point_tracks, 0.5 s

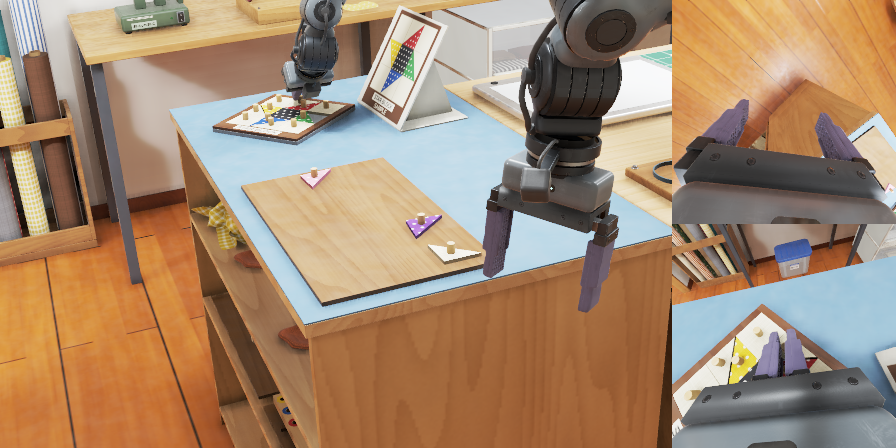R -77 -283 2025, -20 25 95, 95 -20 25, 10. L 205 55 948, -6 91 42, -79 -29 53, 94. Base. Camera 653, -7 -90 -43
0: (308.6, 68.4, 1.911)
1: (292.0, 92.0, 2.021)
2: (305.7, 89.7, 2.029)
10: (558.2, 166.2, 0.899)
11: (489.7, 260.0, 0.979)
12: (593.1, 296.8, 0.918)
base: (0.000, 0.000, 0.000)

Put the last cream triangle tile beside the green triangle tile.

0: (308.6, 67.0, 1.911)
1: (288.6, 91.4, 2.019)
2: (309.0, 87.9, 2.030)
10: (558.2, 166.2, 0.898)
11: (489.7, 260.0, 0.979)
12: (593.2, 296.8, 0.918)
